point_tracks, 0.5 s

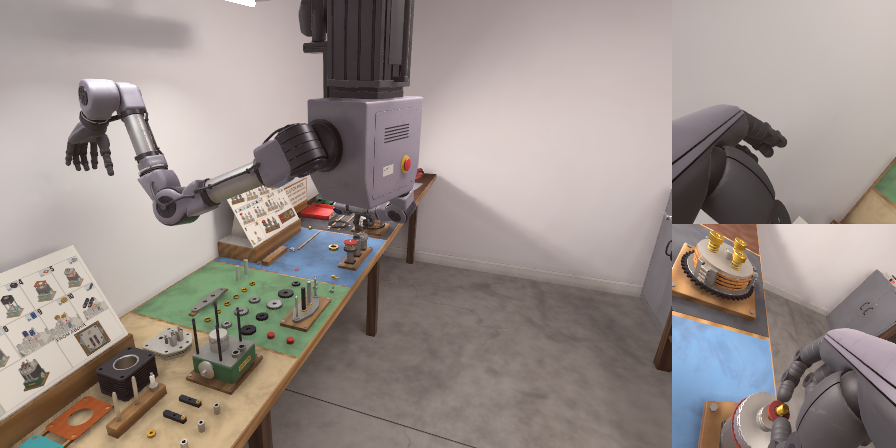R 126 31 1905, -1 94 34, 79 -21 58, 7, tips 16 30 108, 22 60 110, 5 44 66, -12 41 59, -27 38 54. L -646 -152 1122, 0 94 35, 80 21 -56, 96, tips 15 12 123, 26 -105 124, 5 -106 125, -16 -106 122, -40 -102 103. Base. Camera 1618, 0 -94 -35
0: (362.8, 205.0, 1.864)
1: (359.9, 230.3, 1.897)
2: (364.2, 229.0, 1.913)
3: (0.016, 0.030, 0.108)
4: (0.022, 0.060, 0.110)
5: (0.005, 0.044, 0.066)
6: (-0.012, 0.041, 0.059)
7: (-0.027, 0.038, 0.054)
10: (90.1, 122.7, 1.081)
11: (109.4, 170.5, 1.090)
12: (89.3, 164.8, 1.155)
13: (0.015, 0.012, 0.123)
14: (0.026, -0.105, 0.124)
15: (0.005, -0.106, 0.125)
16: (-0.016, -0.106, 0.122)
17: (-0.040, -0.102, 0.103)
base: (0.000, 0.000, 0.000)

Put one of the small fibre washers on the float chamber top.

0: (362.8, 207.5, 1.868)
1: (360.4, 232.5, 1.903)
2: (363.6, 231.6, 1.915)
3: (0.017, 0.035, 0.107)
4: (0.022, 0.056, 0.108)
5: (0.005, 0.045, 0.066)
6: (-0.011, 0.041, 0.059)
